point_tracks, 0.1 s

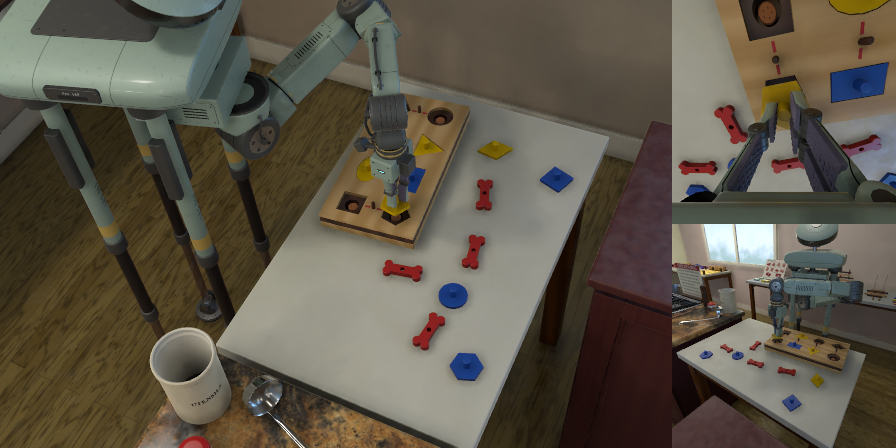R 125 -59 1833, 10 62 78, 54 -69 48, 13. Base. Camera 1501, -10 -62 -78
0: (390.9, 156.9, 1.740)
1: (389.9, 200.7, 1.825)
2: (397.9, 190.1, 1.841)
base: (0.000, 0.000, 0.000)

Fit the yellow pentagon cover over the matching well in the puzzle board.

0: (391.2, 161.4, 1.750)
1: (390.7, 204.0, 1.836)
2: (397.6, 195.0, 1.850)
